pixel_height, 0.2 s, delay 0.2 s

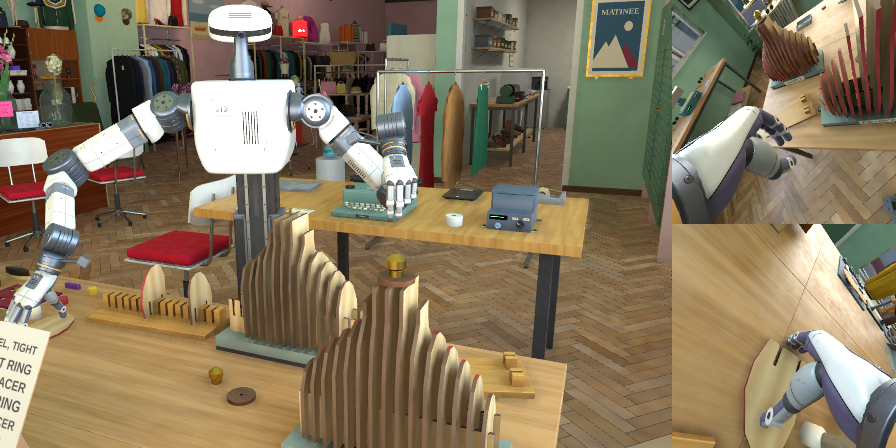R -742 620 1368, -5 99 15, -46 12 -88, 96, tips 15 -18 120, 21 112 121, 4 113 122, -12 112 119, -28 109 99. L 132 345 1409, 0 100 0, -11 0 99, 23, tips 15 -28 124, 23 -66 126, 6 -66 125, -10 -40 66, -22 -39 60. Base. Camera 637, 0 26 97, 100 1 0

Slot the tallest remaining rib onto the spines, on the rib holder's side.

R048322018501503500500t499500500i500500500m500498501r500500500 L391211293500500500501t500501500i499500500m500500500r500500501l500500500 B500500500
